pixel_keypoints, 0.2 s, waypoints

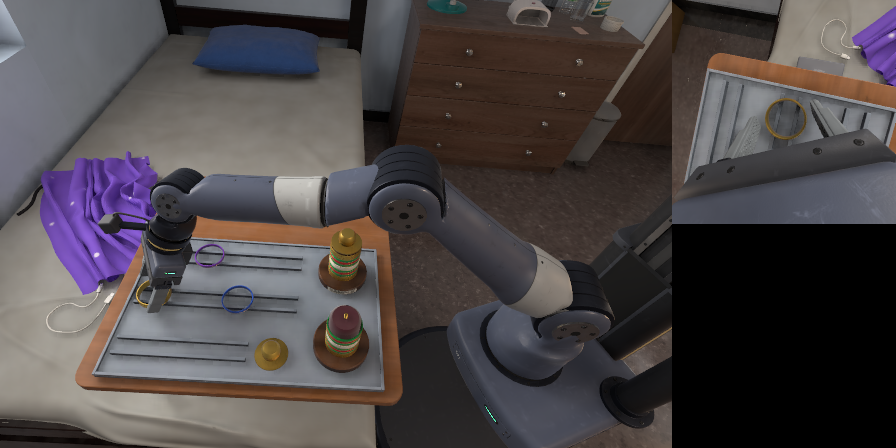R -342 118 676, -47 73 50, -45 -69 57, 74. Base. Camera 644, 7 -67 -74

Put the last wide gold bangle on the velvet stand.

R331531508320627510312571505 B500500500
